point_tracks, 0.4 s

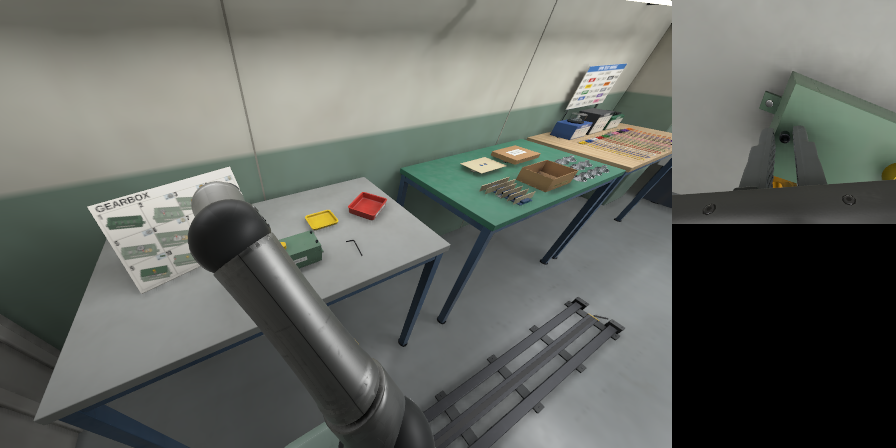R -292 103 766, 0 79 62, 60 -49 63, 16. Base. Camera 650, 0 -78 -62
0: (235.9, 226.1, 0.691)
1: (240.7, 257.9, 0.754)
2: (249.9, 251.6, 0.777)
base: (0.000, 0.000, 0.000)

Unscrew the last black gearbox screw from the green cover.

0: (236.0, 226.2, 0.691)
1: (242.8, 256.5, 0.759)
2: (248.0, 253.0, 0.772)
